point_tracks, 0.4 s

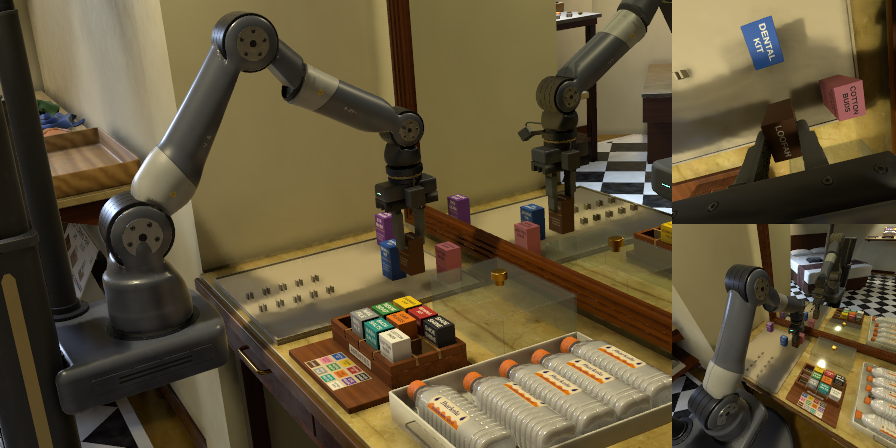R 143 32 1761, 10 95 31, 90 -22 37, 32. Base. Camera 700, -10 -95 -31
0: (404.3, 179.6, 1.724)
1: (397.6, 242.6, 1.751)
2: (421.0, 236.5, 1.770)
base: (0.000, 0.000, 0.000)

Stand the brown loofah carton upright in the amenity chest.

0: (381.8, 170.5, 1.639)
1: (375.9, 236.6, 1.667)
2: (398.8, 230.8, 1.685)
